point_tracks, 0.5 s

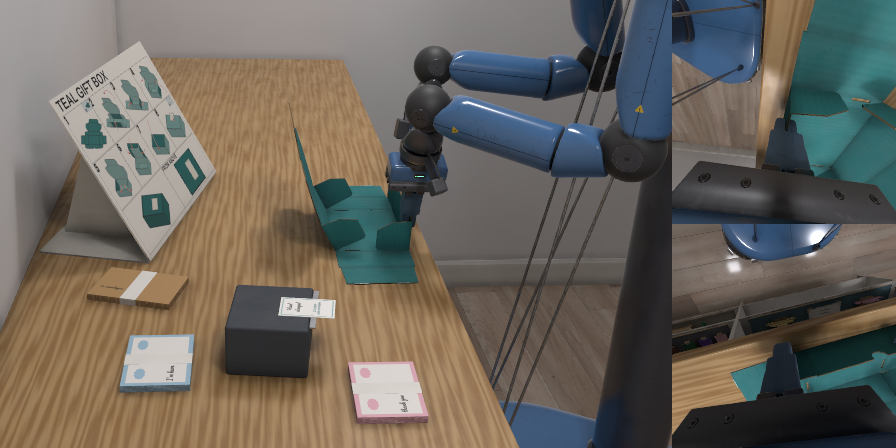R 141 -83 1766, -19 96 22, 12 24 -96, 0. L 126 -12 1603, -10 77 63, -99 -2 -13, 1. Base. Camera 1492, 4 -91 -41
0: (421.3, 119.0, 1.740)
1: (407.1, 179.2, 1.776)
2: (409.1, 181.2, 1.757)
10: (417.5, 160.2, 1.528)
11: (400.8, 216.0, 1.602)
12: (412.9, 216.3, 1.605)
base: (0.000, 0.000, 0.000)

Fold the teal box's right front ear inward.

0: (388.1, 124.1, 1.732)
1: (374.9, 184.4, 1.768)
2: (376.7, 186.6, 1.749)
10: (416.5, 160.8, 1.529)
11: (400.7, 216.7, 1.603)
12: (411.9, 216.9, 1.605)
